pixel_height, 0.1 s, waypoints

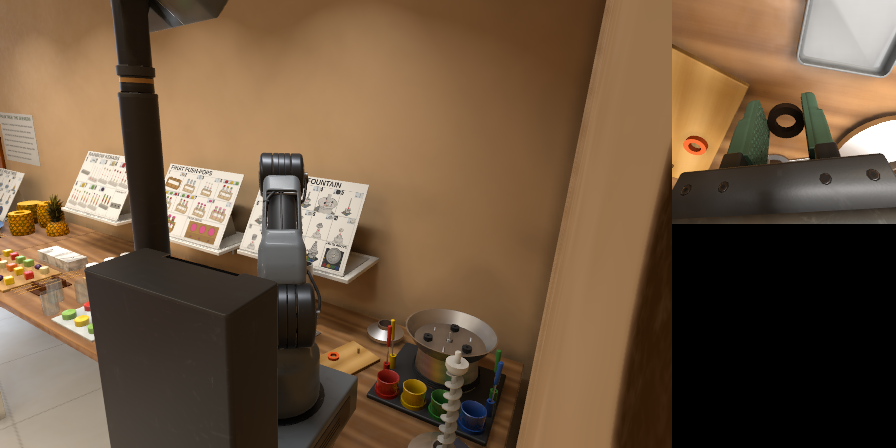R -143 640 995, -6 98 -18, -99 -3 16, 33. Base. Camera 727, 1 28 96, 100 -4 0

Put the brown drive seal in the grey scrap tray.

R245346086497519498497 B500500500
